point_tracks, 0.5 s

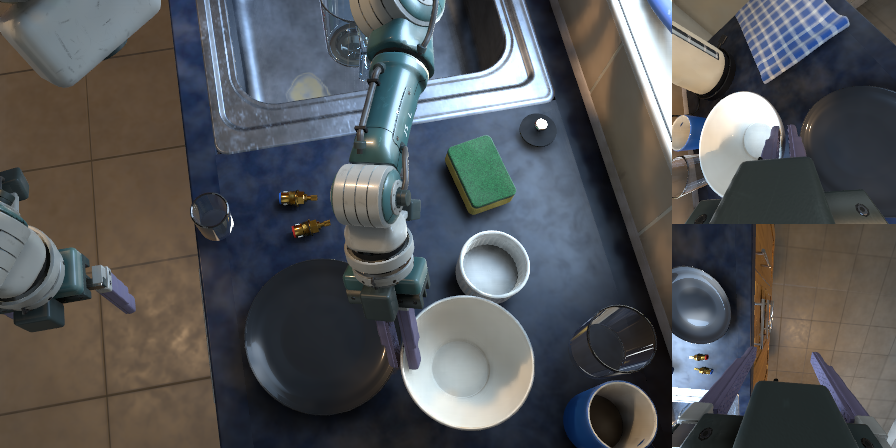R -264 91 733, 0 34 94, -98 17 -6, 80. L 78 152 804, 21 78 58, -93 -3 38, 11. Camera 903, 0 -34 -94
0: (35.6, 279.4, 0.620)
1: (130.1, 301.4, 0.736)
2: (33.8, 318.0, 0.730)
10: (385.4, 278.1, 0.734)
11: (390.0, 354.0, 0.810)
12: (416.3, 356.8, 0.798)

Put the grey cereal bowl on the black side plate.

0: (35.5, 279.5, 0.620)
1: (130.0, 301.6, 0.735)
2: (33.8, 318.1, 0.730)
10: (277.0, 247.7, 0.749)
11: (294.5, 325.5, 0.823)
12: (310.1, 327.2, 0.815)
